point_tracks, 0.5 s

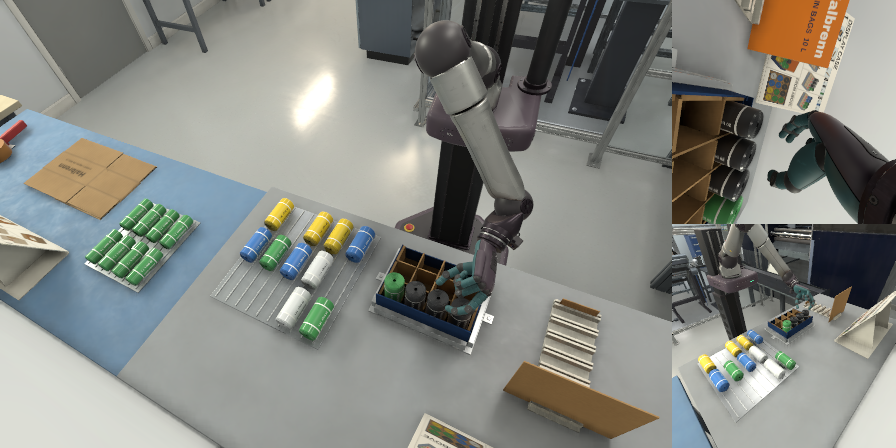R 239 152 878, -80 48 36, 18 76 -62, 53, tips 15 13 124, 24 80 125, 7 81 125, -10 40 66, -21 39 59. Base. Camera 955, -11 -62 -78
0: (498.7, 269.0, 0.834)
1: (440.5, 279.2, 0.900)
2: (452.2, 308.6, 0.855)
3: (0.015, 0.013, 0.124)
4: (0.024, 0.080, 0.125)
5: (0.007, 0.081, 0.125)
6: (-0.010, 0.040, 0.066)
7: (-0.021, 0.039, 0.059)
base: (0.000, 0.000, 0.000)

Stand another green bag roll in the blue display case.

0: (427.1, 264.4, 0.788)
1: (398.8, 268.5, 0.906)
2: (384.4, 292.4, 0.864)
6: (-0.010, 0.040, 0.065)
7: (-0.021, 0.039, 0.060)
base: (0.000, 0.000, 0.001)
